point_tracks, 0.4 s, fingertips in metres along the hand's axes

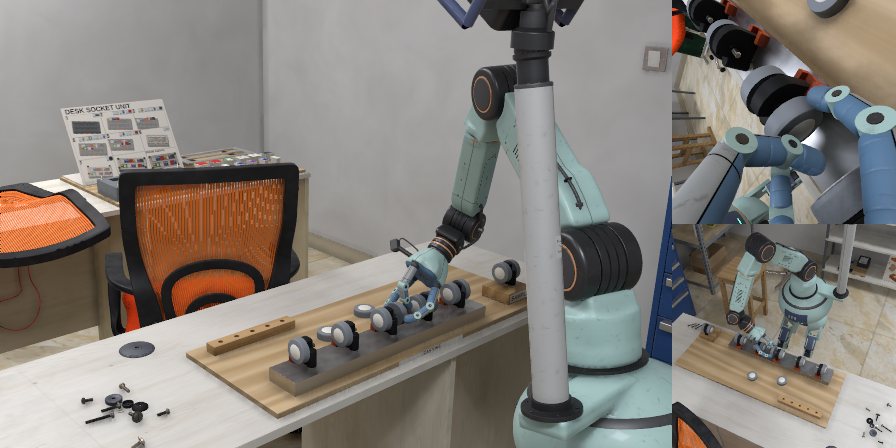R 129 177 1636, -61 73 -31, 44 64 63, 42, tips 0 24 115, 30 12 150, -29 12 149. Base. Camera 748, 2 -95 -30
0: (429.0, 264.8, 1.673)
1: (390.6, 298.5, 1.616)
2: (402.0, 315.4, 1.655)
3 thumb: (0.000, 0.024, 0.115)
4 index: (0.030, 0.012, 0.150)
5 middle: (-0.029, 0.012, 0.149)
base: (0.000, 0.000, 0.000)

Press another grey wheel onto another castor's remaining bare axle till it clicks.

0: (426.9, 265.5, 1.669)
1: (389.7, 301.5, 1.617)
2: (398.5, 314.2, 1.646)
3 thumb: (0.000, 0.024, 0.114)
4 index: (0.014, 0.009, 0.146)
5 middle: (-0.015, 0.009, 0.146)
